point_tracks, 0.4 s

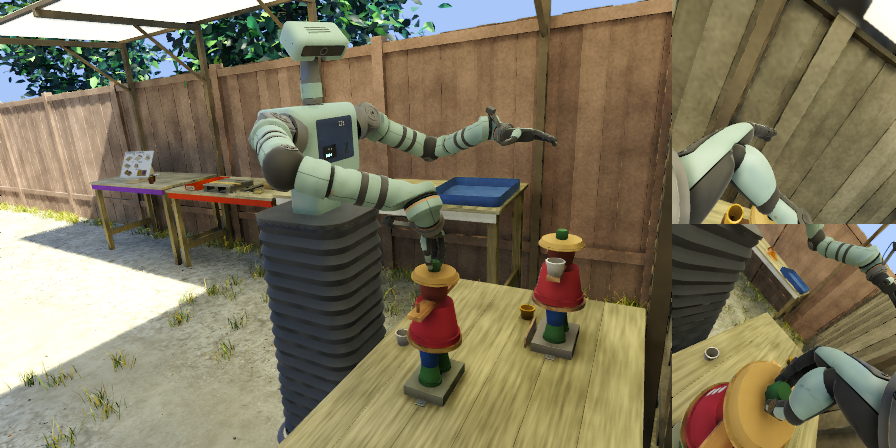R 230 95 1039, 8 96 28, 54 -27 80, 20, tips 13 22 104, 18 55 105, 3 56 105. L 544 -227 1237, -22 53 -82, -96 1 26, 81, tips 13 28 93, 18 -106 95, 3 -106 94. Base. Camera 728, -8 -96 -28
0: (431.3, 214.1, 1.005)
1: (429.0, 266.0, 1.023)
2: (435.2, 260.1, 1.055)
3: (0.013, 0.022, 0.104)
4: (0.018, 0.055, 0.105)
5: (0.003, 0.056, 0.105)
10: (522.5, 127.5, 1.336)
11: (509.1, 143.6, 1.251)
12: (547.7, 141.3, 1.224)
13: (0.013, 0.028, 0.093)
14: (0.018, -0.106, 0.095)
15: (0.003, -0.106, 0.094)
base: (0.000, 0.000, 0.000)

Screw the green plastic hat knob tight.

0: (431.6, 214.6, 1.007)
1: (427.4, 264.4, 1.037)
2: (437.2, 262.5, 1.043)
3: (0.015, 0.042, 0.098)
4: (0.017, 0.041, 0.100)
5: (0.003, 0.049, 0.102)
10: (522.6, 127.5, 1.336)
11: (509.2, 143.6, 1.251)
12: (547.8, 141.4, 1.224)
13: (0.013, 0.027, 0.093)
14: (0.018, -0.108, 0.092)
15: (0.004, -0.107, 0.094)
